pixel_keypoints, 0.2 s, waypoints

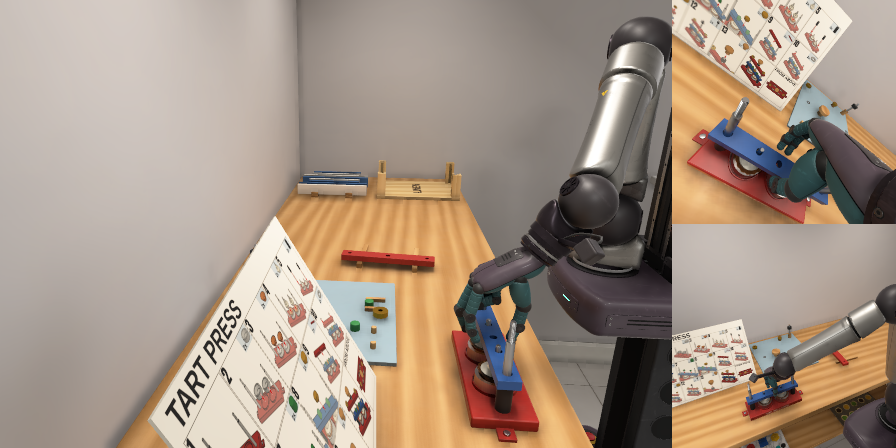R 237 165 770, -1 95 31, -99 -4 9, 39, tips 14 18 125, 24 73 126, 7 72 125, -10 42 57, -22 41 52. Base. Camera 488, 0 -95 -32

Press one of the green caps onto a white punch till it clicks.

R654523500668635500625632501t501500500i500502500m500503500r500499505l501499505 B500500500
